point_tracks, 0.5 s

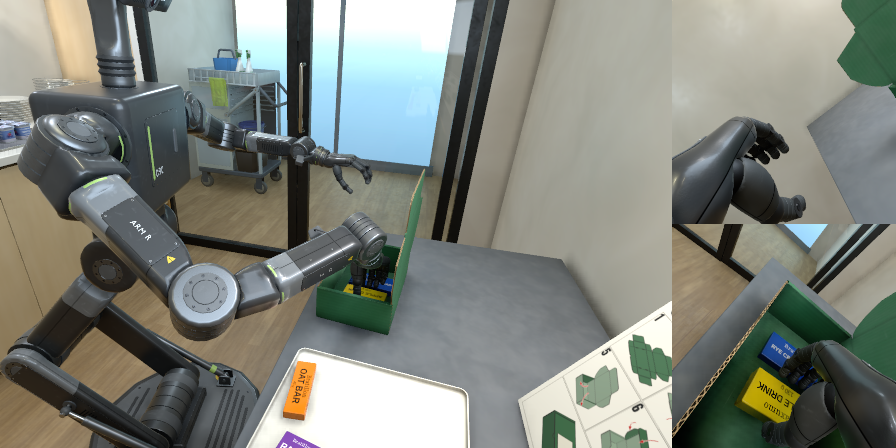R 60 154 885, -5 90 43, 32 -39 86, 56, tips 15 10 125, 21 81 126, 4 81 125, -12 81 122, -28 81 109. L 73 -127 1222, 54 82 18, -77 41 48, 54, tips 15 -12 124, 21 -81 125, 4 -82 125, -12 -82 122, -28 -84 109. Base. Camera 557, 5 -90 -43
0: (364.7, 243.7, 0.833)
1: (356.0, 297.5, 0.852)
2: (364.6, 279.9, 0.917)
3: (0.015, 0.010, 0.125)
4: (0.021, 0.081, 0.126)
5: (0.004, 0.081, 0.125)
6: (-0.012, 0.081, 0.122)
7: (-0.028, 0.081, 0.109)
10: (337.3, 152.6, 1.201)
11: (348.3, 189.3, 1.240)
12: (366.6, 178.8, 1.205)
13: (0.015, -0.012, 0.124)
14: (0.021, -0.081, 0.125)
15: (0.004, -0.082, 0.125)
16: (-0.012, -0.082, 0.122)
17: (-0.028, -0.084, 0.109)
base: (0.000, 0.000, 0.000)

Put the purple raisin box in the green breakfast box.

0: (360.8, 221.2, 0.757)
1: (345.6, 282.6, 0.769)
2: (365.7, 261.7, 0.848)
3: (0.015, 0.000, 0.124)
4: (0.021, 0.094, 0.126)
5: (0.004, 0.094, 0.126)
6: (-0.012, 0.094, 0.122)
7: (-0.028, 0.095, 0.106)
10: (337.3, 152.6, 1.202)
11: (348.3, 189.2, 1.241)
12: (366.6, 178.7, 1.205)
13: (0.015, -0.013, 0.124)
15: (0.004, -0.081, 0.125)
